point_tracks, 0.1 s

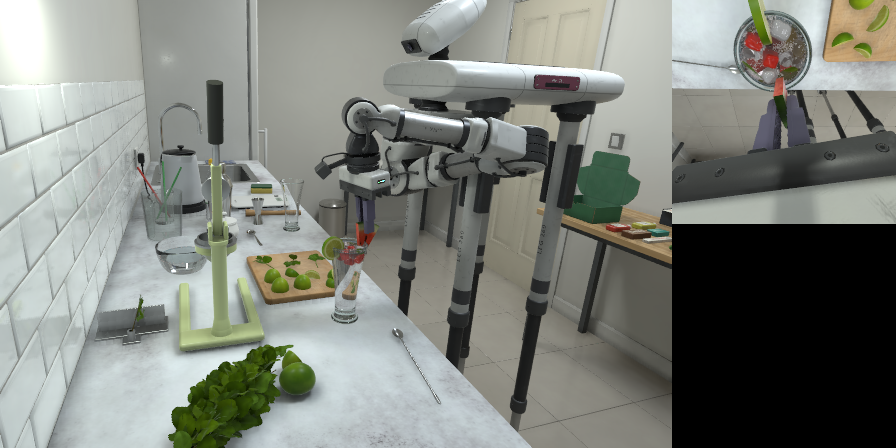R 63 4 923, 8 93 36, -55 -26 80, 9. Base. Camera 1376, 4 -95 -30
0: (362.3, 168.4, 0.879)
1: (369.6, 226.8, 0.911)
2: (361.3, 223.1, 0.934)
base: (0.000, 0.000, 0.000)

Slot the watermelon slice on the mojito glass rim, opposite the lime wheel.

0: (361.6, 171.8, 0.881)
1: (369.0, 230.0, 0.913)
2: (360.7, 226.2, 0.935)
